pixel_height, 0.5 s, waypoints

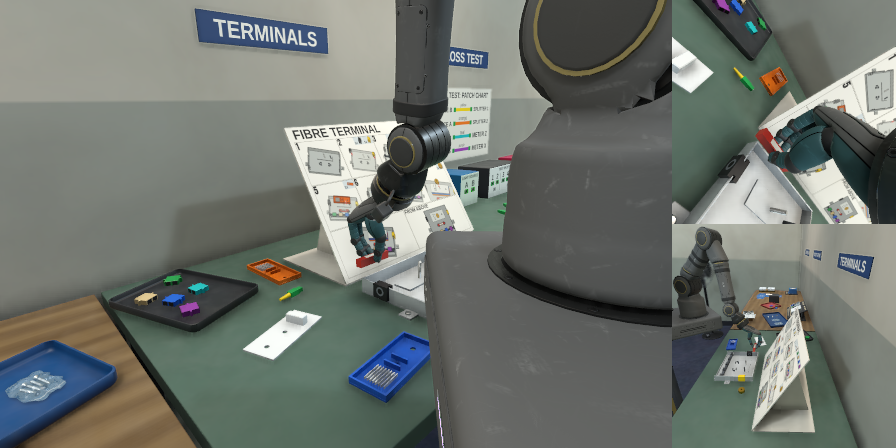R 49 222 598, 14 98 17, -68 -2 73, 6, tips 13 28 104, 20 47 105, 5 47 105. Base. Camera 292, -1 27 96, 100 5 0

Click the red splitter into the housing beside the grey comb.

R441263048500500500494t500514495i499493498m500492496 B500500500
